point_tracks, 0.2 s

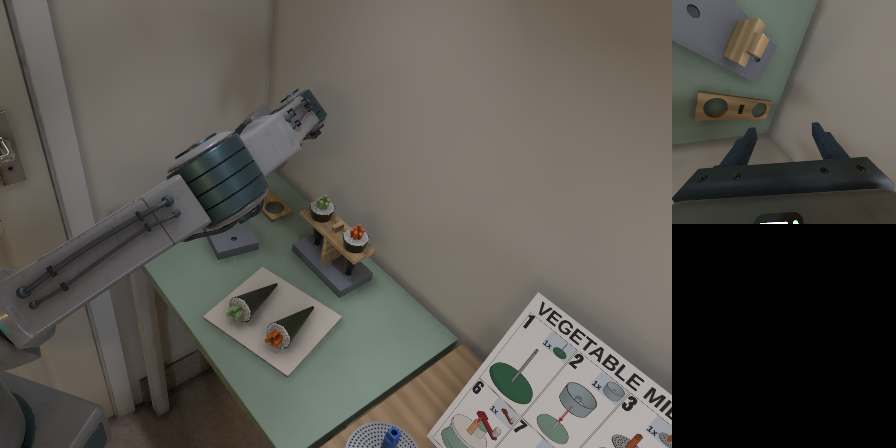R -176 -161 1149, -52 16 84, -68 -68 -30, 78. Base. Camera 820, 13 -74 -66
0: (276.4, 130.0, 1.048)
1: (268.5, 163.4, 1.163)
2: (235.2, 130.3, 1.134)
base: (0.000, 0.000, 0.000)

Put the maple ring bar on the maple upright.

0: (276.8, 127.9, 1.078)
1: (274.3, 158.9, 1.197)
2: (234.1, 139.0, 1.160)
